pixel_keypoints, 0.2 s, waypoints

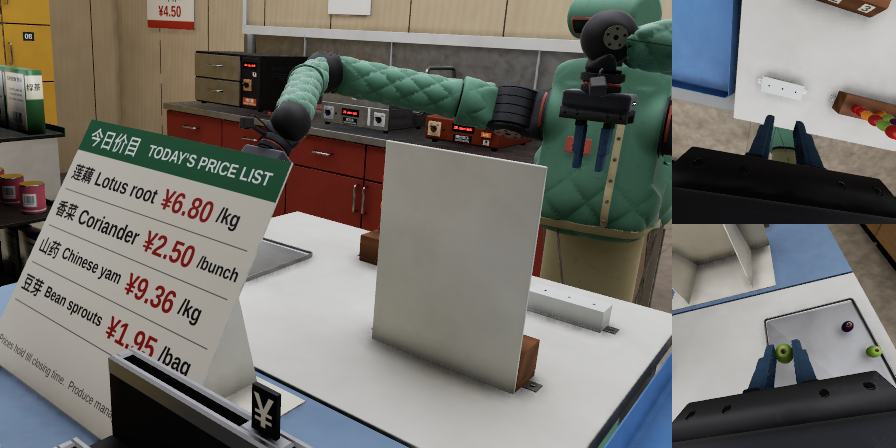R -194 -48 1295, -47 81 -35, -79 -21 58, 23. L 437 -106 1115, -5 96 28, -78 -21 59, 28. Base. Camera 476, 5 -96 -28

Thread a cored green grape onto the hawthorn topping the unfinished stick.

R454377511432446512420441509 L761302500 B500500500
